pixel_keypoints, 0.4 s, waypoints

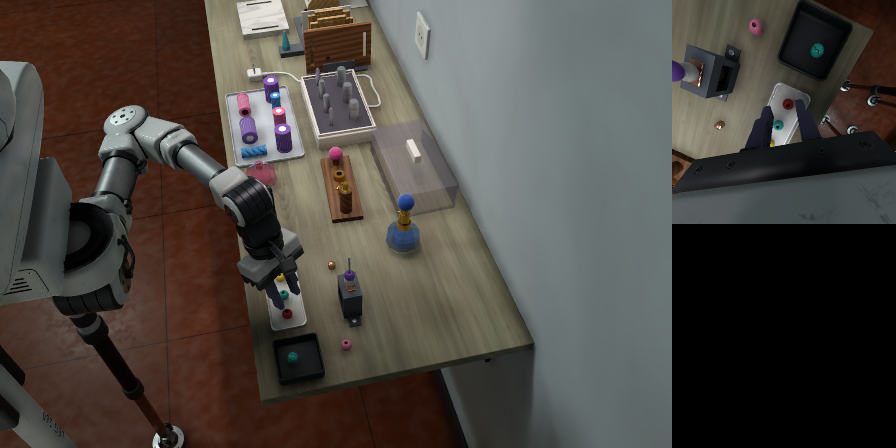R -93 133 1137, 23 75 62, -66 59 -47, 32. Camera 1020, -3 -65 -76

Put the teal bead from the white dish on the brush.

R427522541455575540438602540
